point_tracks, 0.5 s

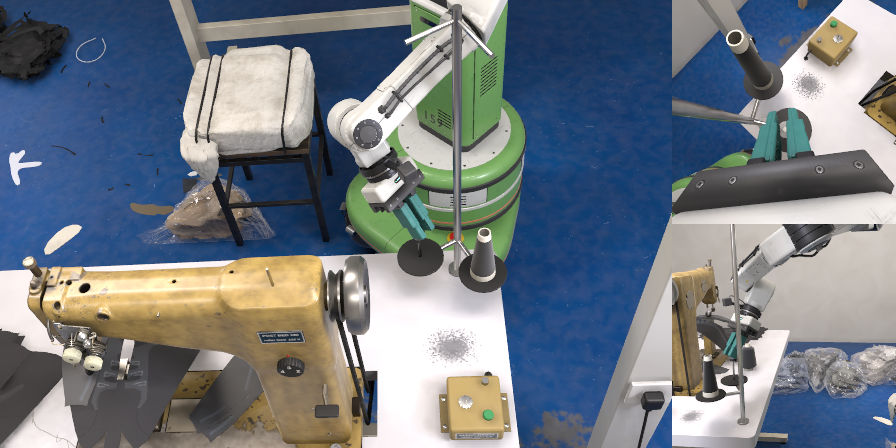R 149 7 1288, 54 77 35, -66 64 -40, 13. Camera 1230, -13 -61 -78
0: (384.7, 172.7, 1.246)
1: (425.9, 221.0, 1.294)
2: (414.2, 233.3, 1.281)

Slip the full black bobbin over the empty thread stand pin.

0: (386.5, 185.3, 1.270)
1: (426.6, 232.0, 1.319)
2: (415.2, 244.2, 1.306)
